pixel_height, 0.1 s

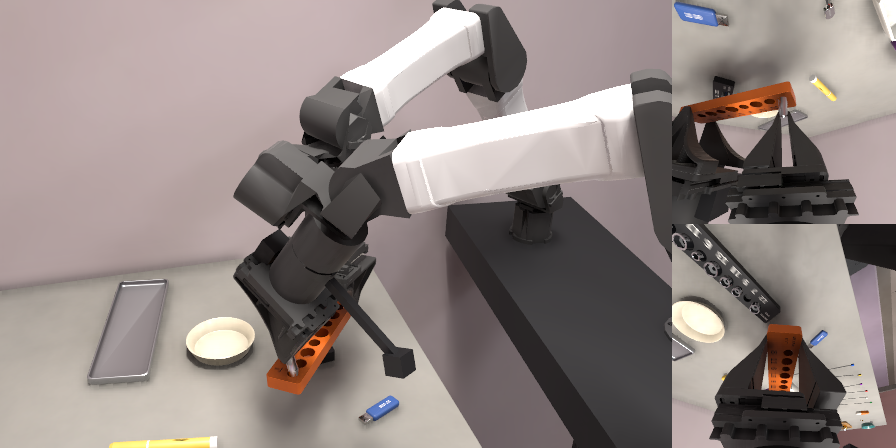R 3 487 719, -4 99 -16, 92 -2 -40, 42. L -52 460 577, -45 83 32, -56 2 -83, 10. Camera 589, 0 46 89, 100 0 0

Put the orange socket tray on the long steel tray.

R338298102500500500490 L287353126500500500490
